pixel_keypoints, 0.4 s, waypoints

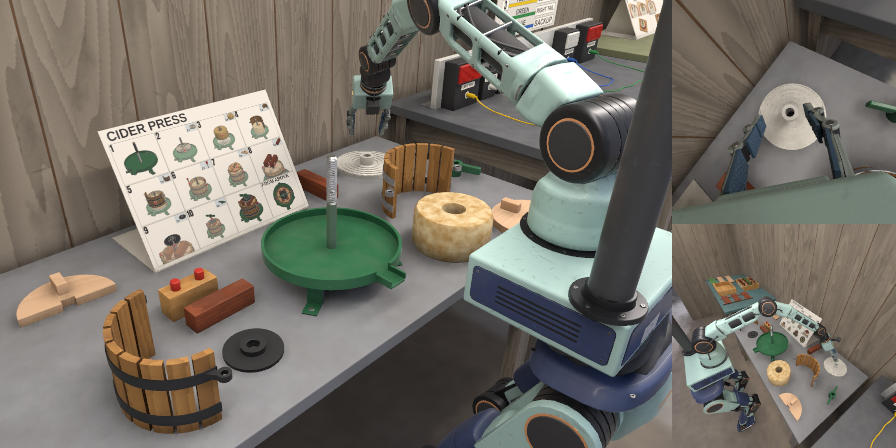R 84 -261 1568, -4 42 91, 100 -1 4, 68. Base. Camera 671, 1 -87 -49

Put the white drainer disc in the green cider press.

R533341535515375536546376533 B500500500
